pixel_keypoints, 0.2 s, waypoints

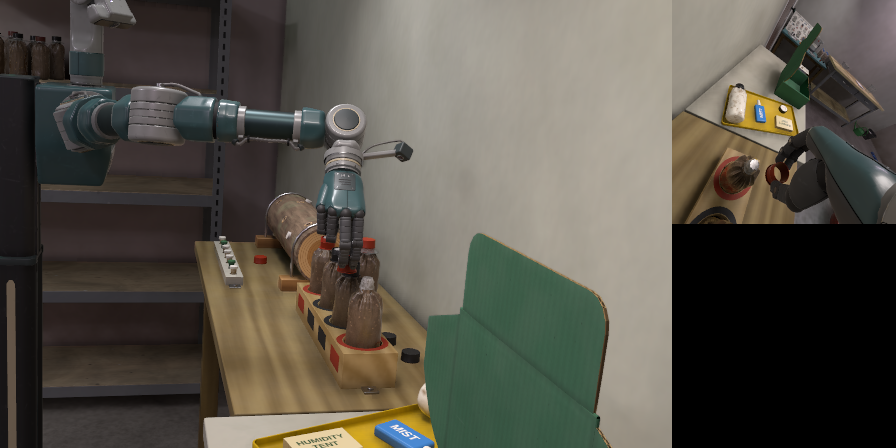R 18 54 1208, -8 98 19, 3 20 -98, 21, tips 15 27 124, 24 64 125, 6 63 125, -10 43 56, -22 42 51. Base. Camera 489, 7 -98 -20

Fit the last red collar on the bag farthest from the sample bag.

R533426496526534490527539502t502517495i499490497m500492497r500500500l500500500 B500500500
